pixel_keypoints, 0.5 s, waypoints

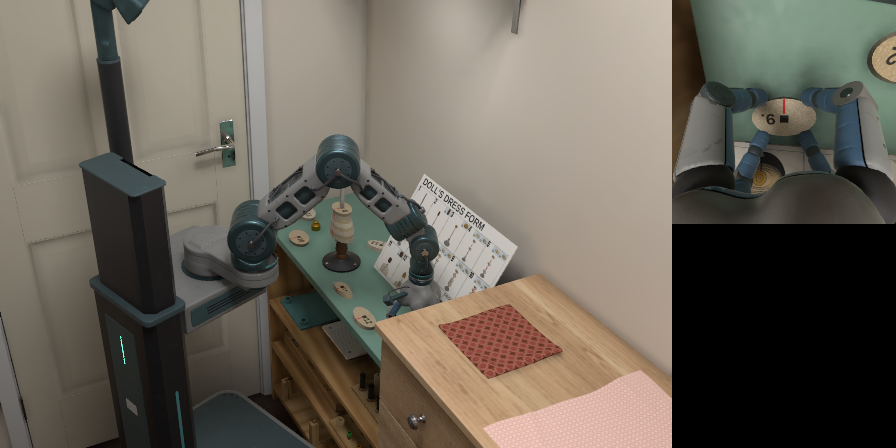R 202 269 2085, -1 86 51, 21 -49 84, 61, tips 0 -40 158, 40 0 158, 0 41 158, -41 0 158. Base. Camera 1300, 0 -86 -50

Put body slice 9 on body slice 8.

R579565494575637497579614491t500510496i484500495m500484495r517500495 B500500500
